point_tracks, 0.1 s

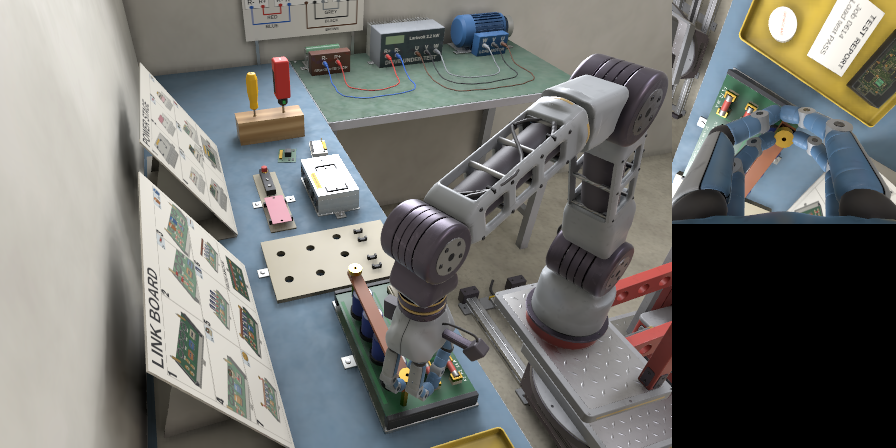R 115 222 717, 6 81 59, -63 49 -61, 0, tips 19 -8 142, 18 3 140, -18 17 146, -18 -17 146. Base. Camera 715, 0 -79 -62
0: (419.7, 320.6, 0.647)
1: (420.1, 374.6, 0.723)
2: (412.6, 384.1, 0.711)
3: (0.019, -0.008, 0.142)
4: (0.018, 0.003, 0.140)
5: (-0.018, 0.017, 0.146)
6: (-0.018, -0.017, 0.146)
base: (0.000, 0.000, 0.000)

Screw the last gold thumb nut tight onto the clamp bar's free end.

0: (417.4, 322.0, 0.644)
1: (423.2, 378.8, 0.717)
2: (401.4, 386.7, 0.707)
3: (0.019, -0.018, 0.145)
4: (0.018, 0.017, 0.145)
5: (-0.018, 0.013, 0.145)
6: (-0.018, -0.012, 0.145)
